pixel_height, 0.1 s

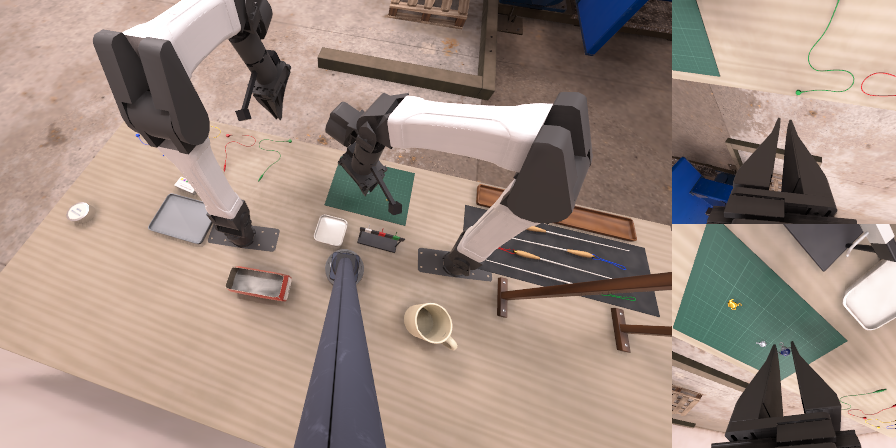R 87 541 307, -5 98 18, -80 7 -60, 17. L -164 474 510, 24 96 13, -89 16 42, 10. Camera 619, 0 93 36, 100 0 0

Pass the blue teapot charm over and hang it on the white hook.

R363171110539494506499 L294115161512526476500
